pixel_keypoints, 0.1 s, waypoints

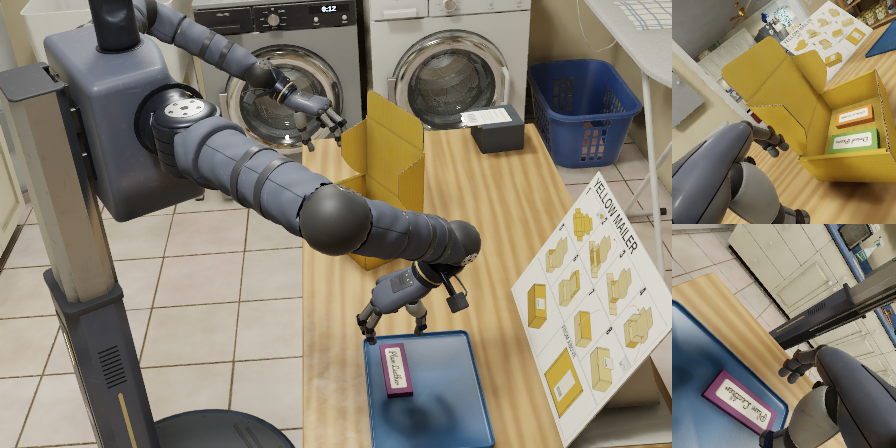R 103 189 1504, 5 70 71, -99 10 -3, 66, tips 15 6 125, 24 87 125, 7 87 126, -10 40 65, -21 39 60. L -24 -188 2014, 38 85 36, -81 12 58, 73, tips 15 -3 124, 24 -90 126, 6 -91 125, -10 -40 66, -21 -39 60. Base. Camera 1084, -7 -84 -55

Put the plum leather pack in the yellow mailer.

R561633522584693521538700521t500499500i500499500m500499500r500500500l500500500 L469309500472384501506373499t500500500i500499500m500499500r500500499l500500498
